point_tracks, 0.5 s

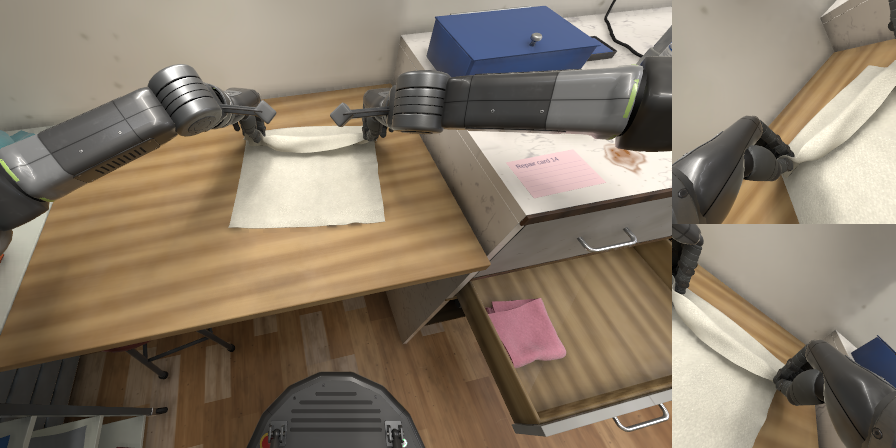R 71 -183 600, -4 35 93, -17 -92 34, 0, tips 16 46 123, 22 51 126, 2 50 126, -12 47 121, -28 49 109. L -165 -190 615, 4 36 93, -16 92 -35, 0, tips 13 -40 125, 22 -52 126, 2 -50 126, -13 -47 122, -28 -49 109. Base. Head 0 48. Camera 1260, 0 -55 -84
0: (380.3, 88.6, 0.487)
1: (370.6, 138.4, 0.596)
2: (368.5, 130.4, 0.603)
3: (0.016, 0.046, 0.123)
4: (0.022, 0.051, 0.126)
5: (0.002, 0.050, 0.126)
6: (-0.012, 0.047, 0.121)
7: (-0.028, 0.049, 0.109)
10: (236.9, 87.9, 0.503)
11: (255.6, 137.1, 0.611)
12: (258.0, 129.4, 0.618)
13: (0.013, -0.040, 0.125)
14: (0.022, -0.052, 0.126)
15: (0.002, -0.050, 0.126)
16: (-0.013, -0.047, 0.122)
17: (-0.028, -0.049, 0.109)
base: (0.000, 0.000, 0.000)
head: (0.000, 0.838)

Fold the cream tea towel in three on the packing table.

0: (380.0, 111.2, 0.500)
1: (369.9, 155.0, 0.610)
2: (368.0, 146.9, 0.616)
3: (0.021, 0.084, 0.097)
4: (0.018, 0.024, 0.112)
5: (0.006, 0.035, 0.118)
10: (237.1, 104.4, 0.510)
11: (255.9, 148.9, 0.619)
12: (258.3, 141.0, 0.626)
13: (0.022, -0.087, 0.095)
14: (0.018, -0.024, 0.111)
15: (0.006, -0.036, 0.117)
